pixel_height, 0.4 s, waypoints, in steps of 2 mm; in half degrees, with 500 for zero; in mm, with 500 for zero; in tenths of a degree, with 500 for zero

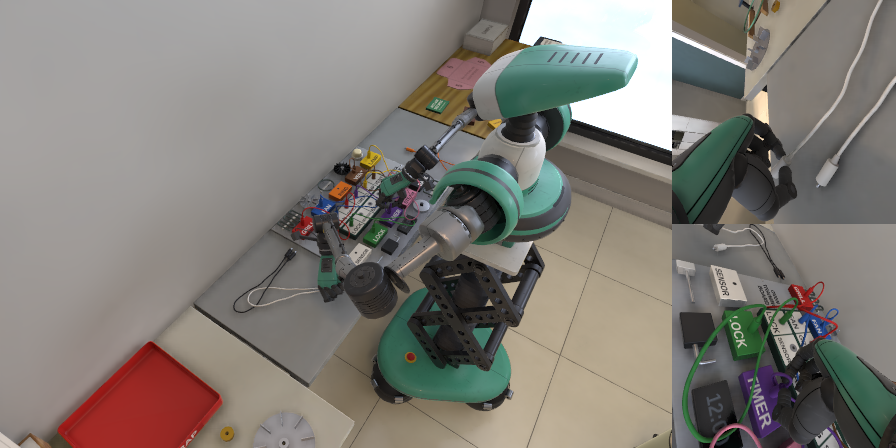R 187 1068 1026, 0 100 -2, -99 -1 -15, 0, tips 17 36 104, 19 57 106, 7 44 68, -10 42 61, -22 40 55. L 4 1090 697, 34 94 -6, 23 -2 97, 2, tips 17 -34 106, 18 -58 108, 6 -45 63, -10 -43 56, -22 -42 51. Base. Camera 1942, 0 75 67, 100 0 0

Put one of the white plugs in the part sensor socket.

R388199448500500500514t500491502i498510502m500500505r499500504l501498504 L333290431514533500498t500493496i501506497m500500500r500500500l500500500 B500500500
